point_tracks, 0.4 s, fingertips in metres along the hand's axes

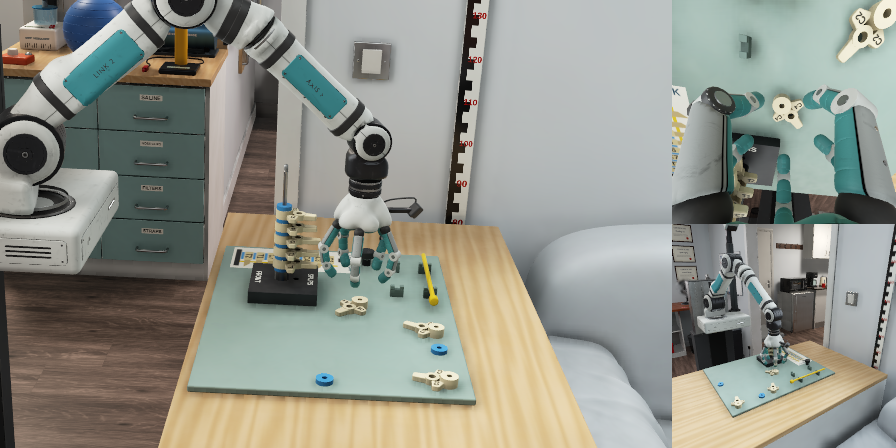R 42 85 1812, -6 94 35, -70 21 -69, 81, tips 0 -49 147, 46 -15 147, 28 39 147, -29 39 147, -46 -15 147. Base. Camera 802, 6 -94 -35
0: (362.5, 207.8, 1.770)
1: (375.8, 262.1, 1.847)
2: (338.8, 275.1, 1.777)
3 thumb: (0.000, -0.049, 0.147)
4 index: (0.046, -0.015, 0.147)
5 middle: (0.028, 0.039, 0.147)
6 ring: (-0.029, 0.039, 0.147)
7 little: (-0.046, -0.015, 0.147)
base: (0.000, 0.000, 0.000)

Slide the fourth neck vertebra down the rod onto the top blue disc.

0: (361.6, 221.4, 1.779)
1: (375.7, 274.9, 1.855)
2: (338.1, 288.4, 1.787)
5 middle: (0.029, 0.039, 0.147)
6 ring: (-0.029, 0.040, 0.147)
7 little: (-0.047, -0.015, 0.147)
